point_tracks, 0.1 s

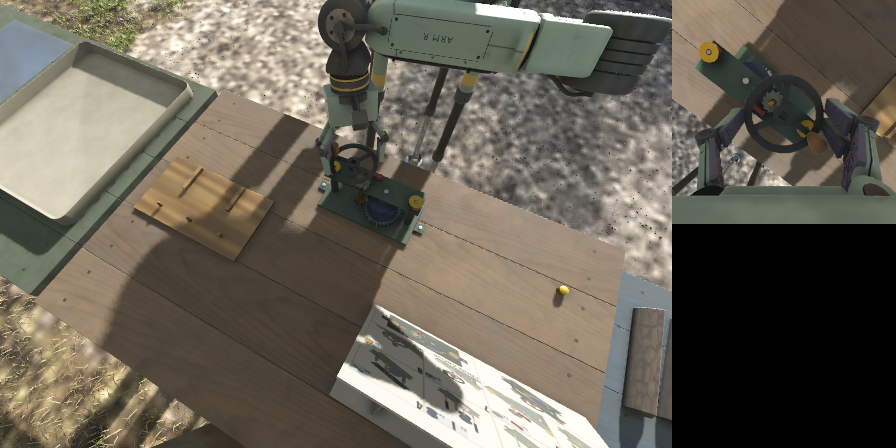R 35 -127 630, 8 67 73, -98 18 -5, 96. Base. Camera 1496, -2 -41 -91
0: (349.6, 101.8, 0.542)
1: (380.9, 154.5, 0.633)
2: (323.7, 164.2, 0.627)
base: (0.000, 0.000, 0.000)

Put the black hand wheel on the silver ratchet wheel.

0: (351.3, 102.5, 0.542)
1: (380.0, 155.6, 0.633)
2: (327.4, 164.4, 0.627)
